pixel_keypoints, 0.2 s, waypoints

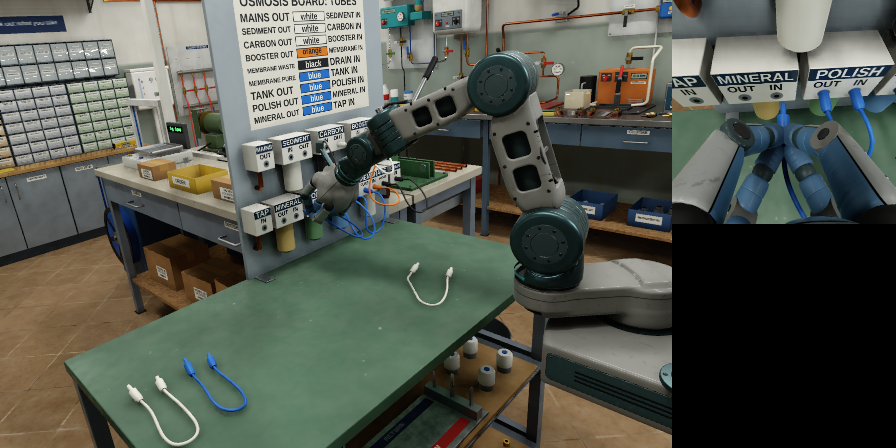R -49 -33 1177, -44 45 78, 88 40 27, 4, tips 0 -10 158, 9 0 159, 0 13 157, -13 0 157. Base. Camera 538, -8 -94 -34

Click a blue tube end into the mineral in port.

R499440502474476503480480501t500507496i488500494m500492496r508500496 B500500500
